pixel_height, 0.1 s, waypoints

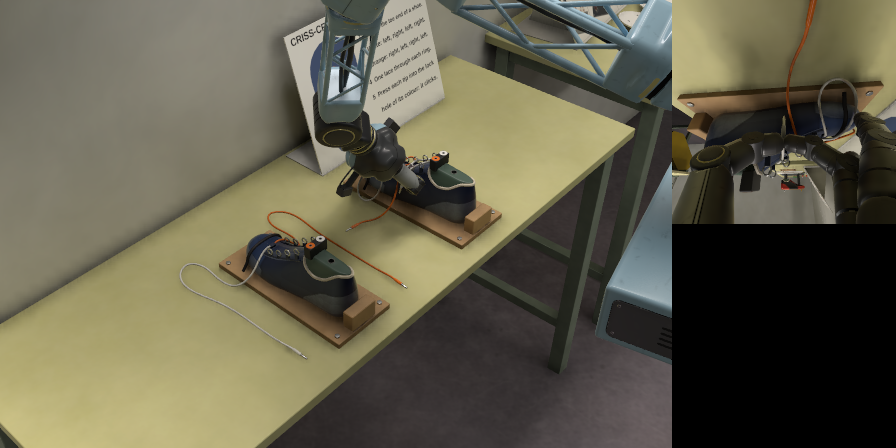R 112 1011 1369, 45 79 42, -64 -4 77, 0, tips 0 -12 159, 30 99 175, 0 9 162, -30 99 175. Base. Camera 1087, -1 63 77, 100 2 0

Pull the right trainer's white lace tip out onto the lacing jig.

R391188074484495517500t500518487i500500500m500471478r500499501 B500500500
